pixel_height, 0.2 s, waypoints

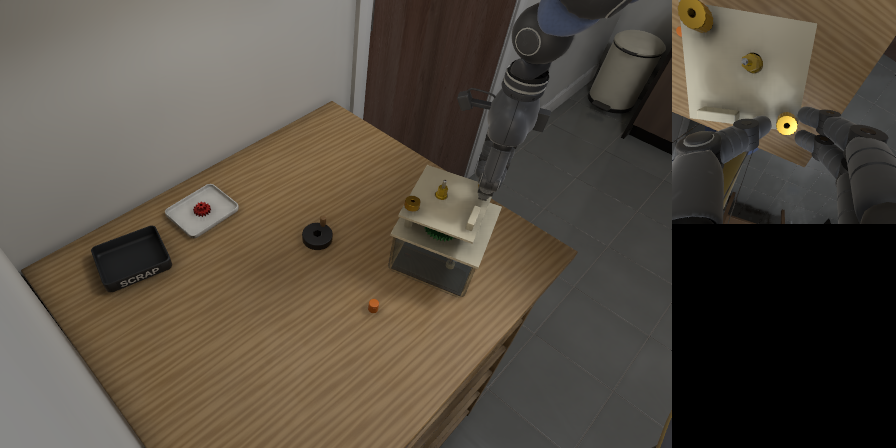R 278 577 627, -1 100 0, 37 0 93, 28, tips 0 -26 176, 15 25 178, -15 24 178. Base. Camera 754, 2 74 67, 100 -3 0

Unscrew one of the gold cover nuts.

R487178179500547500501t500499500i500500500m500500500 B500500500
